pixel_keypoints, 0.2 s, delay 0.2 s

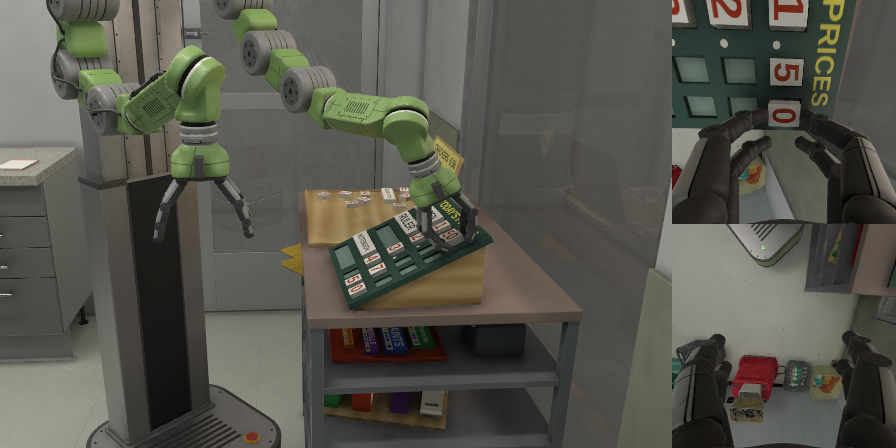R -222 8 1080, -1 95 32, 99 -4 15, 126, tips 18 -74 147, 18 74 147, -18 74 147, -18 -74 147. L 232 26 1248, 42 84 35, 90 -44 -2, 32, tips 18 24 147, 18 -24 147, -18 -21 146, -18 22 147. Base. Camera 565, 1 -95 -32

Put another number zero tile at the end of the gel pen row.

R364402500r500500500 L598447503628519503611531503t500498500i500503500m500500500r500500500 B500500500
